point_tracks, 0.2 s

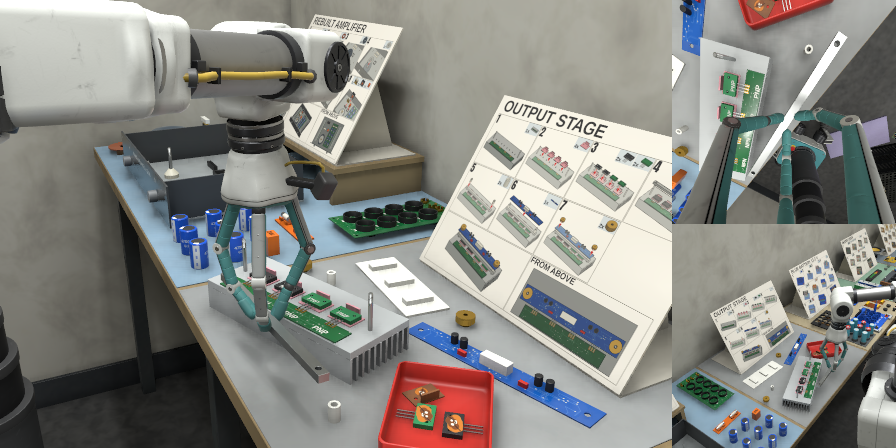R -77 105 783, 3 92 39, -86 22 -46, 20, tips 0 -6 200, 16 15 197, -16 15 197. Base. Camera 1246, 0 -93 -36
0: (262.0, 217.7, 0.737)
1: (285.1, 307.5, 0.793)
2: (253.9, 317.3, 0.774)
3: (0.000, -0.006, 0.200)
4: (0.016, 0.015, 0.197)
5: (-0.016, 0.015, 0.197)
base: (0.000, 0.000, 0.000)

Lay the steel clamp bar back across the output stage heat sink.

0: (275.5, 175.3, 0.774)
1: (294.3, 262.8, 0.831)
2: (277.4, 270.0, 0.817)
3: (0.000, 0.009, 0.193)
4: (0.010, 0.006, 0.194)
5: (-0.010, 0.006, 0.194)
